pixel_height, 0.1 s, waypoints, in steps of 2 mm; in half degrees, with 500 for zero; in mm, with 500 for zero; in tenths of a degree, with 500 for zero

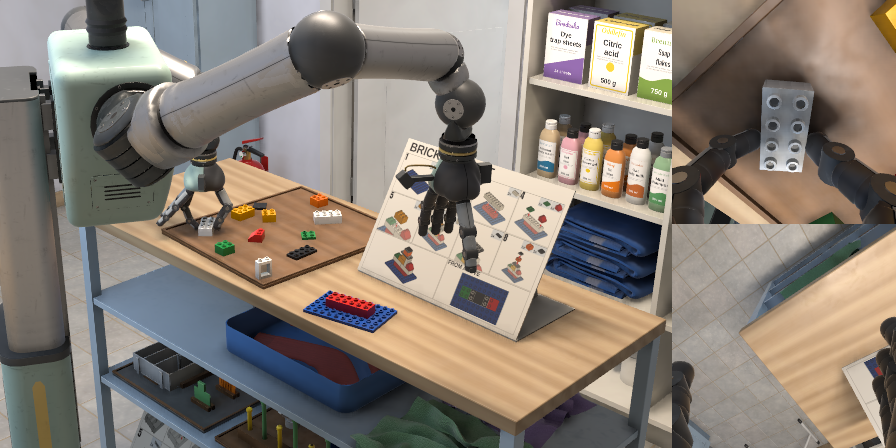R 191 691 1535, 0 100 0, -28 0 96, 126, tips 0 -75 145, 23 74 147, 0 74 147, -23 74 147. L -291 943 2200, 0 100 0, 100 0 -2, 29, tips 0 24 145, 23 -100 131, 0 -23 147, -23 -101 130. Base. Camera 1835, 0 39 92, 100 -1 0

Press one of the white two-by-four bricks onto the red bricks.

R452242572 L206220448500499500481t500479491i500503503m500532485r500504503 B500500500
